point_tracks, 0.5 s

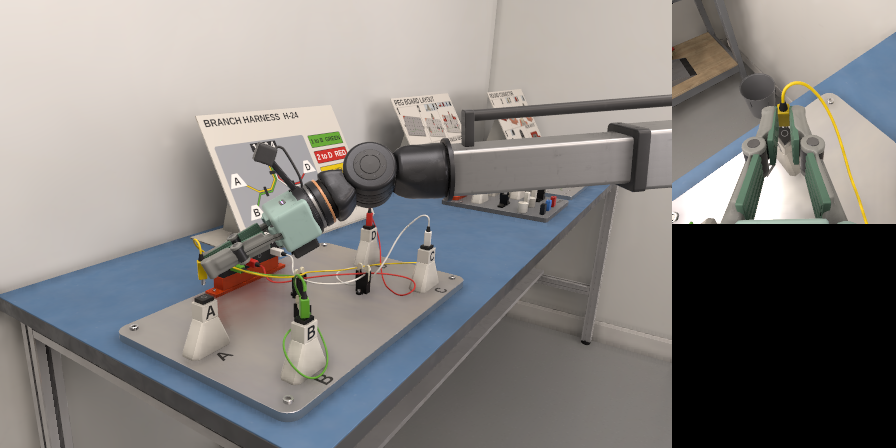R -152 48 688, -86 49 -13, -30 -29 91, 10. Base. Camera 383, 2 -96 -29
0: (297.1, 214.6, 0.704)
1: (215.4, 265.0, 0.675)
2: (213.0, 256.8, 0.702)
base: (0.000, 0.000, 0.000)

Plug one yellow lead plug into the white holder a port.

0: (297.6, 222.2, 0.708)
1: (216.0, 271.5, 0.683)
2: (214.3, 265.7, 0.701)
